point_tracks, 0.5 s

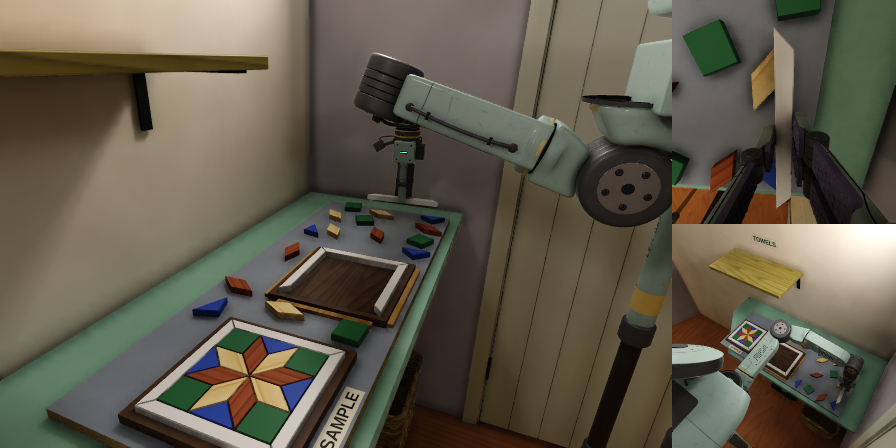R 178 -79 1116, -2 93 36, 30 -34 89, 16. Base. Camera 1164, 2 -93 -37
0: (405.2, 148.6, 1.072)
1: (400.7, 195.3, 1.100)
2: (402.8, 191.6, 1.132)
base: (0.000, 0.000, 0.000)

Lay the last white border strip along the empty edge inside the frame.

0: (394.1, 155.8, 0.978)
1: (389.5, 206.3, 1.009)
2: (391.9, 202.7, 1.034)
